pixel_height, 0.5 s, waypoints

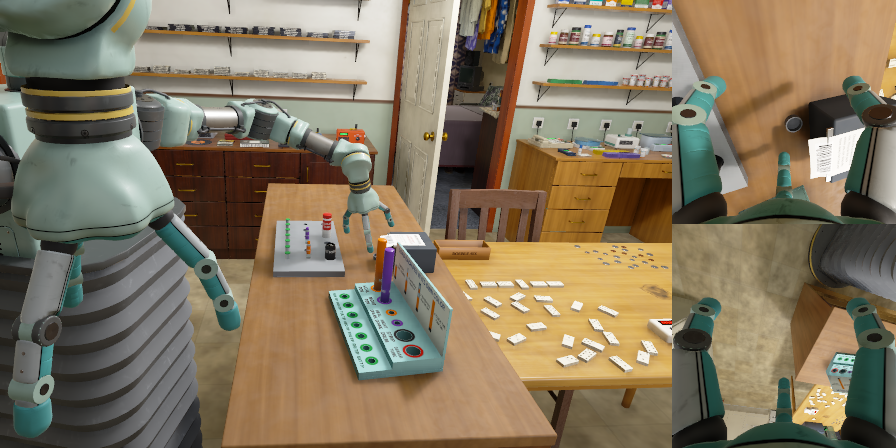R -155 211 289, 0 100 0, 17 0 99, 142, tips 0 -82 147, 71 41 147, -71 41 147. L 122 529 1245, 24 96 16, 85 -28 44, 138, tips 0 77 147, 67 -38 147, -67 -38 147. Base. Camera 592, 2 37 93, 100 -4 0

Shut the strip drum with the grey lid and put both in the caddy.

R117331381 L372230065516515480501t500501500i501500500m499500500 B500500500
